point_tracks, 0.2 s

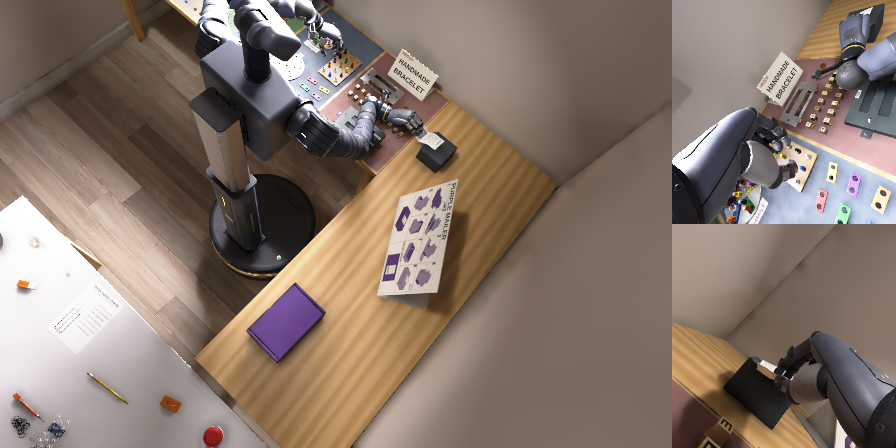R 339 -385 1892, 65 63 42, 61 -11 -78, 0, tips 16 43 122, 21 54 125, 4 56 125, -13 52 121, -27 54 110. L -24 -680 1838, -8 44 89, -98 15 -16, 25, tips 15 -27 124, 21 -67 125, 4 -67 125, -12 -67 122, -27 -70 109. Base. Camera 1683, 10 -35 -93
0: (400.2, 107.5, 1.841)
1: (415.8, 129.7, 1.899)
2: (419.5, 128.4, 1.884)
3: (0.016, 0.043, 0.122)
4: (0.021, 0.054, 0.125)
5: (0.004, 0.056, 0.125)
6: (-0.013, 0.052, 0.121)
7: (-0.027, 0.054, 0.110)
10: (331.0, 27.4, 1.730)
11: (323.4, 52.7, 1.834)
12: (334.5, 51.7, 1.841)
13: (0.015, -0.027, 0.124)
14: (0.021, -0.067, 0.125)
15: (0.004, -0.067, 0.125)
16: (-0.012, -0.067, 0.122)
17: (-0.027, -0.070, 0.109)
base: (0.000, 0.000, 0.000)

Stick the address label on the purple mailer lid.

0: (395.8, 101.3, 1.827)
1: (411.6, 123.8, 1.886)
2: (415.2, 122.4, 1.870)
3: (0.017, 0.051, 0.118)
4: (0.020, 0.046, 0.122)
5: (0.004, 0.053, 0.123)
6: (-0.013, 0.051, 0.121)
7: (-0.027, 0.053, 0.109)
10: (331.4, 27.6, 1.730)
11: (323.7, 52.8, 1.834)
12: (334.7, 51.9, 1.841)
13: (0.014, -0.027, 0.124)
14: (0.021, -0.067, 0.126)
16: (-0.013, -0.068, 0.122)
